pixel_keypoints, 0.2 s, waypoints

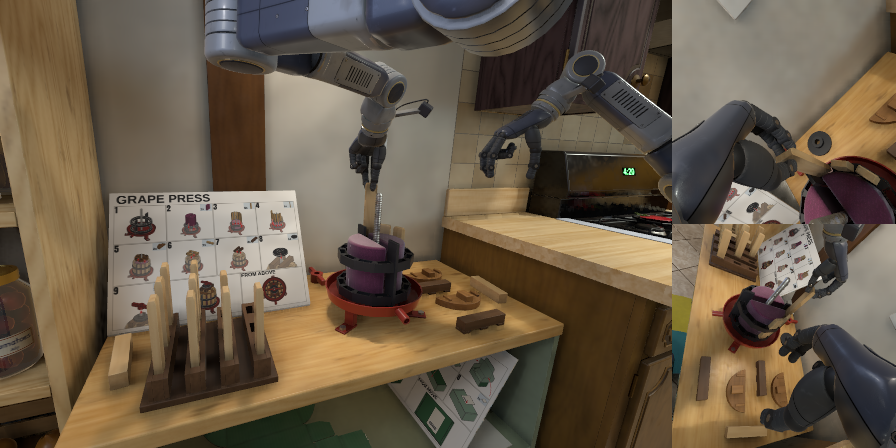R 386 -115 712, -3 97 23, -99 -6 12, 69, tips 15 4 124, 24 89 126, 6 88 125, -10 40 66, -21 39 59. L 88 -96 784, -2 97 23, 15 23 -96, 7, tips 14 -36 124, 23 -57 125, 5 -58 125, -10 -43 56, -22 -42 51. Base. Camera 383, 4 -97 -23

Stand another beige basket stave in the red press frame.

R680337500t500500500i500500500m500500500r500500500l500500500 L537368501536444506533443497t501484494i499508497m500508496r500500500l500500500 B500500500
